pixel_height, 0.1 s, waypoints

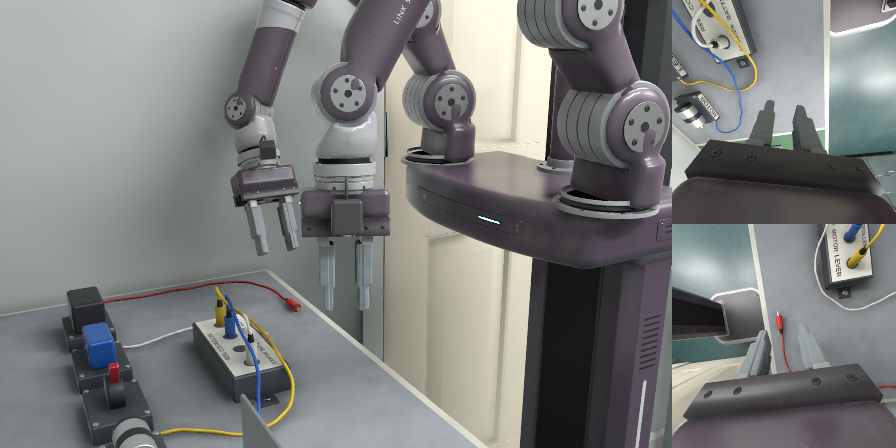R -98 317 1013, 21 90 -40, -89 0 -46, 40. L 7 282 702, 0 99 -12, 100 1 5, 28. Base. Camera 418, 0 27 96, 100 1 0

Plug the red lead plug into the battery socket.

R288270062485499493500 L385306149529464505500 B500500500
